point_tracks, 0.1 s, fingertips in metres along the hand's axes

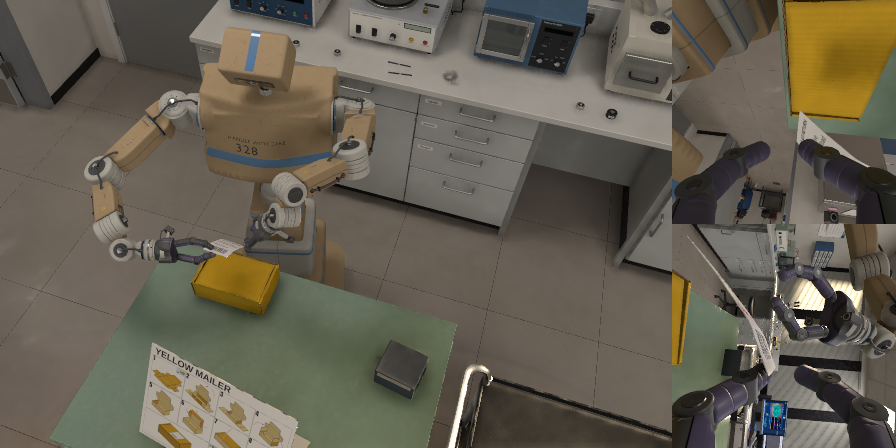R -355 75 1698, 100 1 4, 4 -64 -77, 17, tips 0 -17 146, 0 16 146. L -246 28 1746, -49 21 85, -35 84 -41, 22, tips 0 20 146, 0 -19 146. Base. Camera 2506, 1 -61 -79
0: (165.1, 249.3, 1.693)
1: (209.1, 253.8, 1.712)
2: (207.5, 245.9, 1.684)
3 thumb: (0.000, -0.017, 0.146)
4 index: (0.000, 0.016, 0.146)
10: (266.1, 223.9, 1.644)
11: (246.8, 239.0, 1.737)
12: (252.8, 226.6, 1.755)
13 thumb: (0.000, 0.020, 0.146)
14 index: (0.000, -0.019, 0.146)
base: (0.000, 0.000, 0.000)

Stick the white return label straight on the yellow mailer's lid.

0: (164.9, 249.4, 1.693)
1: (209.0, 253.9, 1.712)
2: (207.3, 246.0, 1.684)
10: (265.9, 224.0, 1.644)
11: (246.6, 239.1, 1.737)
12: (252.7, 226.7, 1.755)
base: (-0.002, 0.001, 0.021)
